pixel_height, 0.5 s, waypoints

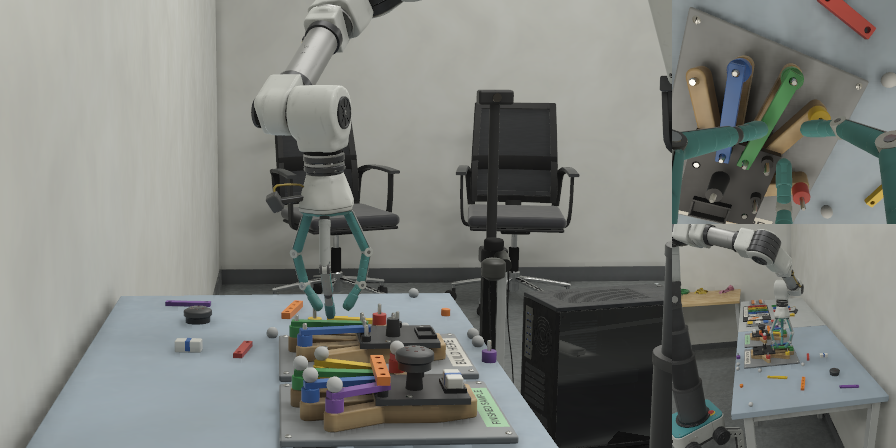R -5 380 1578, 5 100 8, 9 -8 99, 35, tips 0 -24 200, 21 12 200, -21 12 200. Base. Camera 458, 0 16 99, 100 0 0

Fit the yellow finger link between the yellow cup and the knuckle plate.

R352282071492512506501t500500500i500500500m500500500 B500500500
